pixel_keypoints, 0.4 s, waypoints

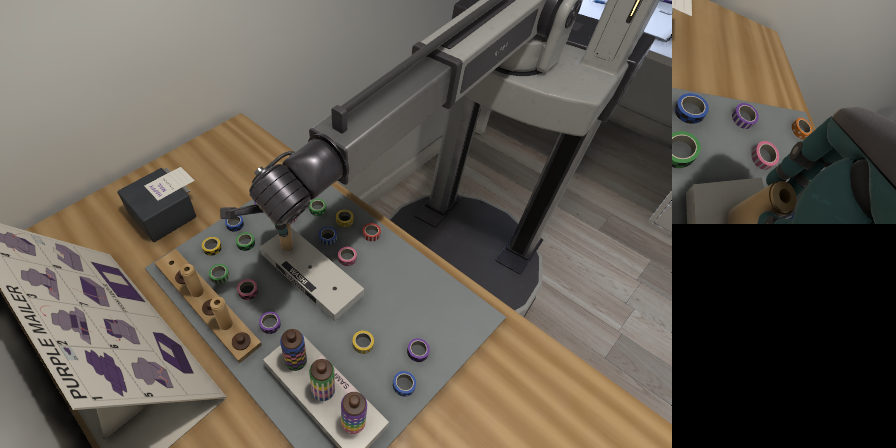R -100 -1 904, 1 63 77, -5 -77 63, 18, tips 15 30 122, 24 63 123, 6 63 123, -8 28 64, -17 31 56. Base. Camera 805, -1 -64 -77

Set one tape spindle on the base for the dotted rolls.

R441433501449511499446486502t500499499i500501500m500501500r500500499l500500501 B500500500
